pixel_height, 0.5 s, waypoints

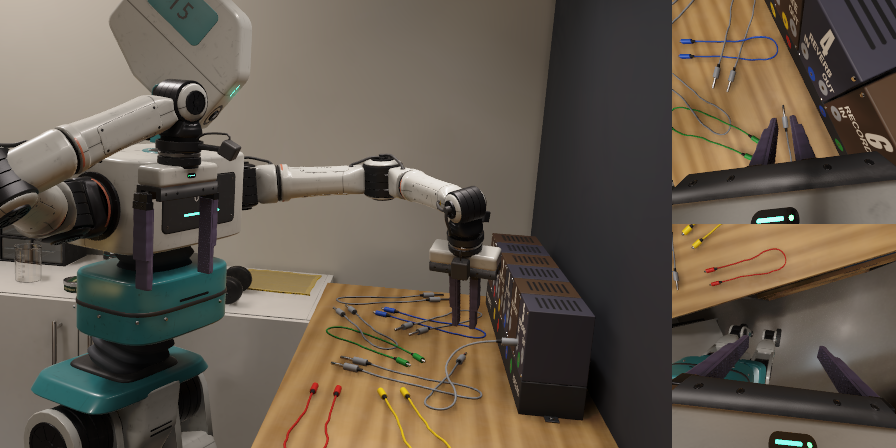R -223 308 1198, 0 100 0, -50 0 -87, 128. L 285 460 1557, 13 94 32, 92 0 -38, 23. Base. Camera 552, 1 18 98, 100 -6 0

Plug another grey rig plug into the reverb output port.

R175272244 L459355016500501499500 B500500500
